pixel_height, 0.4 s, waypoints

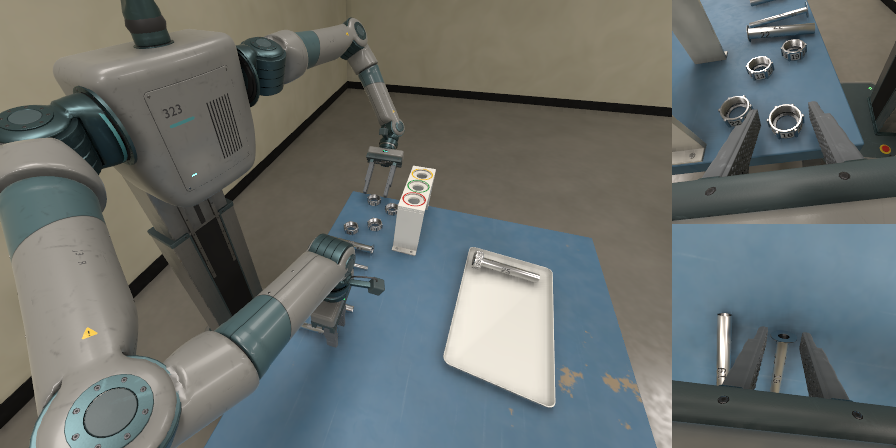R -28 654 346, -1 100 0, -33 0 -94, 43. L 114 652 876, -30 54 -78, -93 0 36, 63. Base. Camera 690, -3 68 74, 100 4 0

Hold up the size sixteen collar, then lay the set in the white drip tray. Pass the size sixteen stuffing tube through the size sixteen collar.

R336334018500501499503 L374196019500501500500 B500500500
